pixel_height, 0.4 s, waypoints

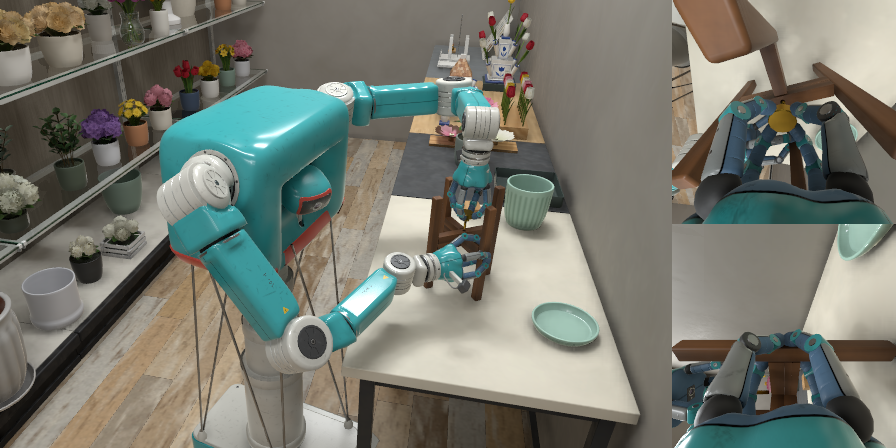R 339 641 1024, 94 1 34, -25 71 66, 25, tips 0 -7 122, 7 0 123, 0 32 122, -31 0 122. L 310 575 1111, 0 100 0, 62 0 78, 25, tips 0 18 123, 20 0 123, 0 -20 123, -18 0 122. Base. Camera 763, 1 48 88, 100 -1 0

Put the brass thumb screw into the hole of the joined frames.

R483255123501500500485t501520486i469506474m503460475r539506474 L466215178500500500485t500486493i477499487m502522488r520499489 B500500500
